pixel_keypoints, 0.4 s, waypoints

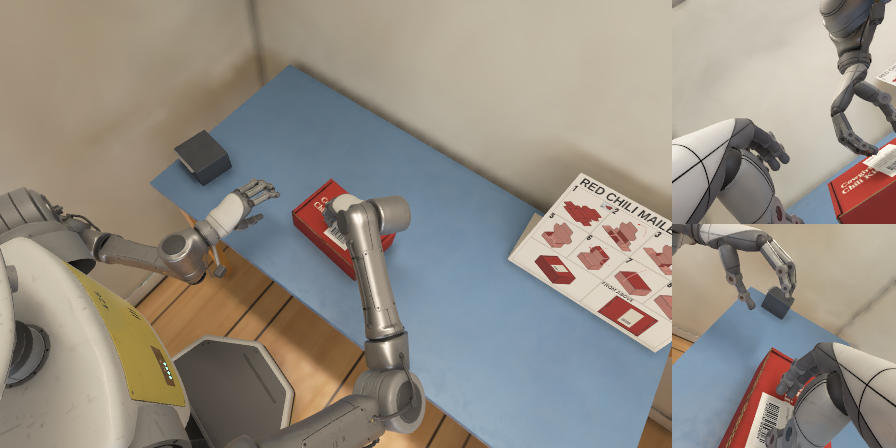R 9 13 1002, -7 48 88, -64 -70 33, 45, tips 14 21 134, 25 79 135, 7 86 137, -11 79 131. L -175 -45 978, 51 -19 84, -48 75 46, 64, tips 12 -10 135, 25 -91 136, 7 -91 136, -11 -91 131. Base. Camera 1828, 3 -45 -89

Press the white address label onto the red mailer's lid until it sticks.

R527501435531556437514514450t499489500i500512500m500505498r500513500 L394485499423490497435454501t500500500i500500500m500500500r500500500 B500500500
